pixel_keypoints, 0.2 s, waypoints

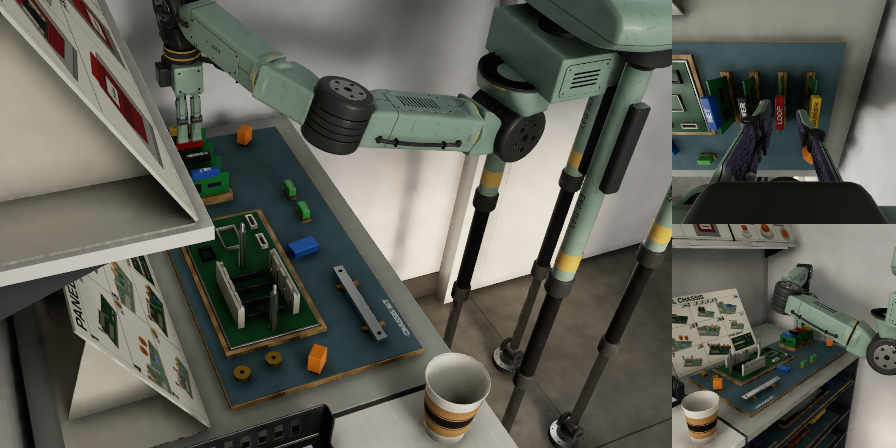R -283 -184 1447, -8 76 64, -40 -61 68, 32. Base. Camera 932, 8 -76 -64

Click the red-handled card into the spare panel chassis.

R349284508356378507349356507
